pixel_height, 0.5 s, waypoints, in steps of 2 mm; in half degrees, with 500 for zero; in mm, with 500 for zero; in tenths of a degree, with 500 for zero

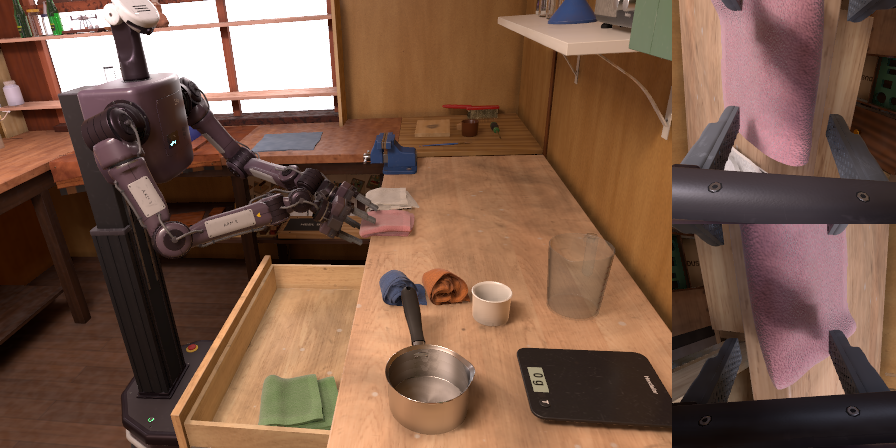R 38 623 1304, 85 52 2, 52 -85 -8, 70. L 52 623 1393, 81 52 -26, -52 85 8, 70. Base. Camera 1514, -3 42 91, 100 7 0

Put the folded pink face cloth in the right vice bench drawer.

R367227450500500500459 L369213450500500501460 B501500500
